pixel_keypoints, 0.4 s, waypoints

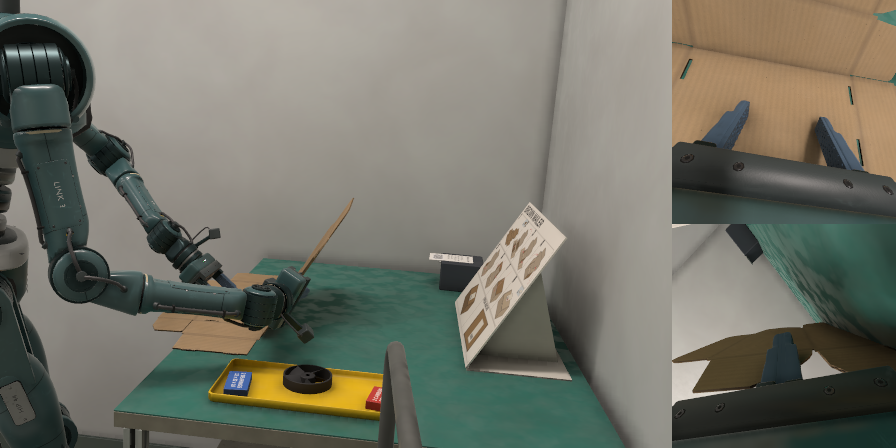R -69 137 1401, 33 -3 94, -49 85 20, 0. L -232 172 1548, 73 69 0, -16 18 -97, 80. Base. Camera 1251, 6 -98 -19

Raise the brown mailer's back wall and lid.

R436606450463589454458601454 L366537500393610502407591506 B500500500
